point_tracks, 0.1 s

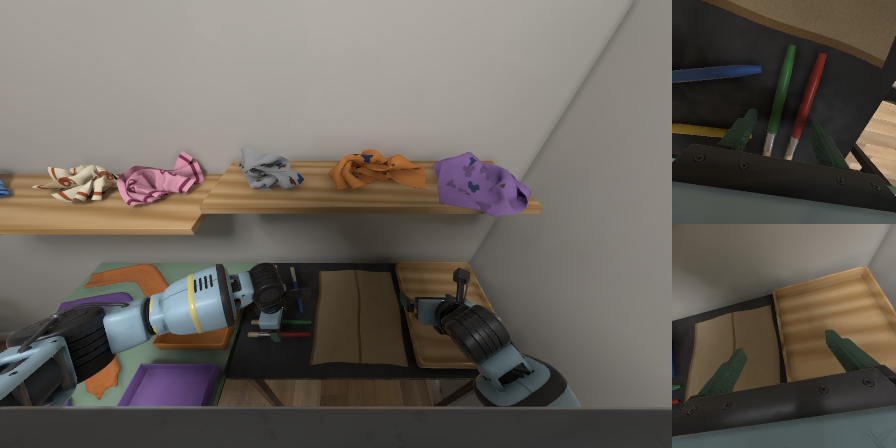R 235 194 583, 0 5 100, 100 2 0, 110. L -164 290 653, -1 74 67, 1 67 -74, 72. Base. Head 0 42. Camera 679, 0 -74 -67
0: (448.5, 313.7, 0.463)
1: (400.2, 296.9, 0.583)
2: (450.2, 297.9, 0.583)
10: (271.4, 301.6, 0.573)
11: (275.8, 339.1, 0.619)
12: (281.5, 307.5, 0.688)
base: (0.000, 0.000, 0.000)
head: (0.001, 0.733)

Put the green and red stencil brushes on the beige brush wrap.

0: (448.5, 313.6, 0.463)
1: (400.2, 296.9, 0.583)
2: (450.2, 297.8, 0.583)
10: (271.7, 302.9, 0.576)
11: (276.1, 340.2, 0.622)
12: (281.7, 308.6, 0.690)
